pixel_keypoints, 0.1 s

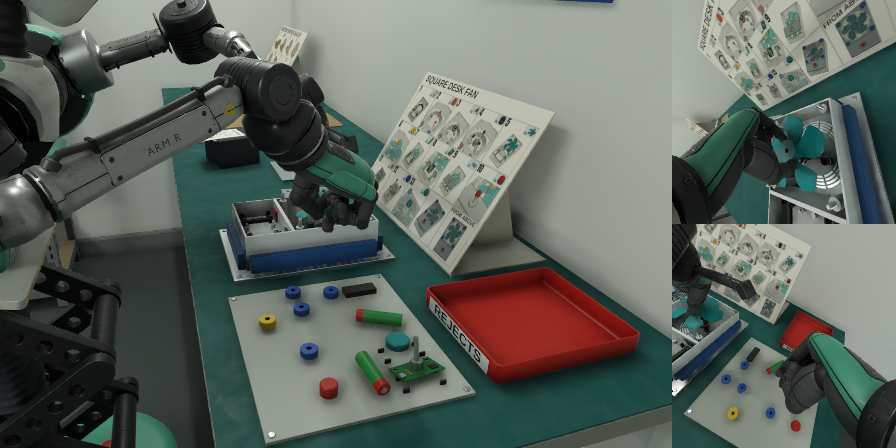R -9 1 639, -15 75 64, 91 -15 38, 0, tips 21 44 80, 18 48 125, 6 43 74, -10 40 67, -22 39 60. L -20 -48 933, -23 78 58, -68 29 -67, 18, tips 14 -24 124, 15 -68 125, 7 -45 63, -10 -43 56, -22 -42 51. Base. Camera 433, 2 -91 -42

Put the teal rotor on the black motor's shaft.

R507375500t500500500i500500500m500500500r500500500l500500500 L506372503484462506492457496t501488497i502512497m500500500r500501500l501501501
